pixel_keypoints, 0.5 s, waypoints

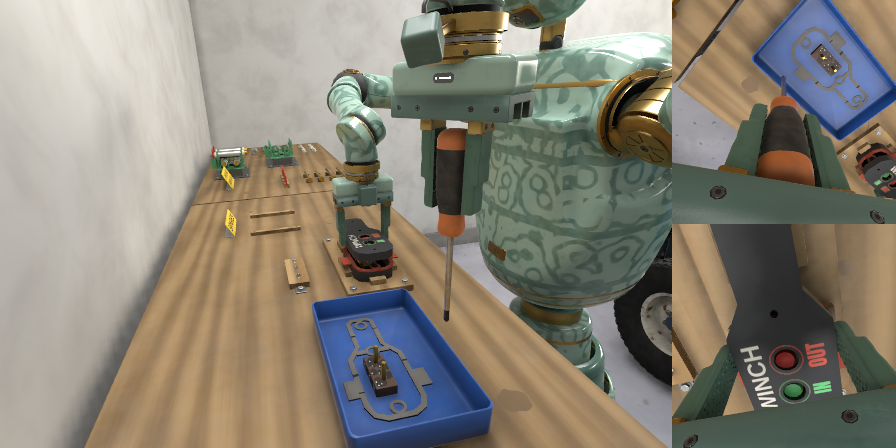R 56 24 789, 5 93 35, 98 -12 18, 78. L 110 -26 368, 5 93 36, -69 -23 69, 29. Base. Camera 375, -5 -93 -35

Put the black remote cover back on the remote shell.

R525432500505523499547514498 L622252499605453473623459527 B500500500
